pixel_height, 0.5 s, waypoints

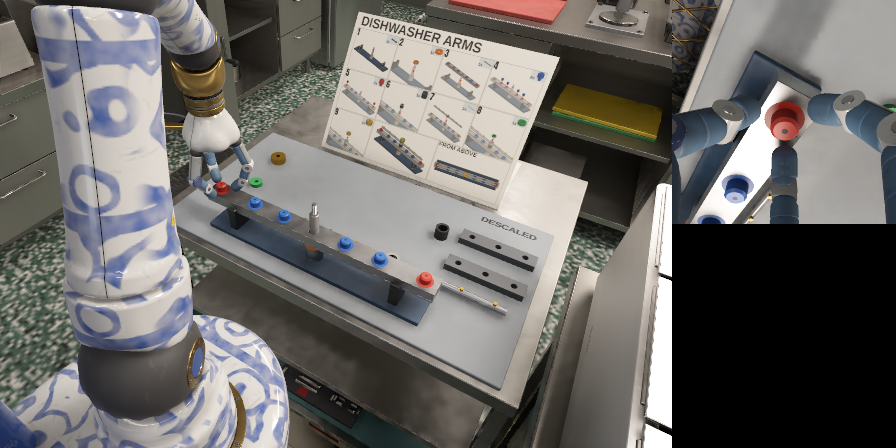R -192 505 639, 1 100 0, 51 -1 86, 34, tips 0 -25 146, 22 13 146, -21 13 146. Base. Camera 598, 2 68 73, 100 -3 0

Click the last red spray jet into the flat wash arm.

R219178103500500500501t500500500i500500500m500500500 B500500500
